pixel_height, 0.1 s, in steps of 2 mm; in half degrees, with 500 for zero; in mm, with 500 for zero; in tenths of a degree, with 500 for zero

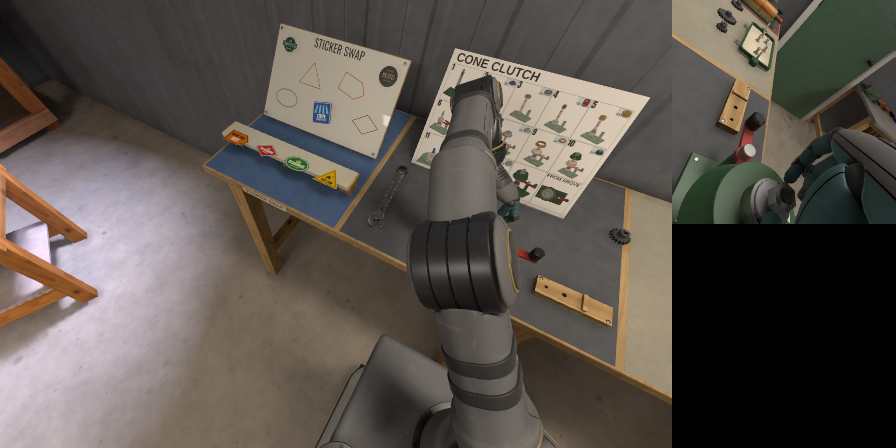R 293 470 339, 1 100 -1, 57 -1 -82, 19, tips 14 17 90, 14 61 92, 5 37 58. Base. Camera 1460, 0 83 55, 100 0 0

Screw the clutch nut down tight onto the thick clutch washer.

R485211495500476500499t500501500i500500500m500500503 B500500500
